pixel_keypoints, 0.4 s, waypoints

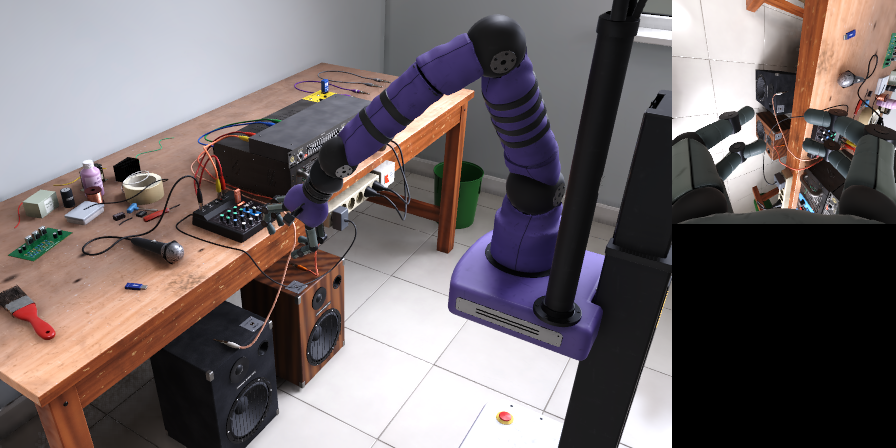R -108 30 1332, -45 61 65, -77 -64 6, 51, tips 18 -39 141, 18 28 131, -18 28 131, -18 -28 131. Camera 1613, -1 -86 -51

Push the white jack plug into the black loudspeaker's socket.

R475479524446533517439502526t500515490i500493500m500493500r500507500
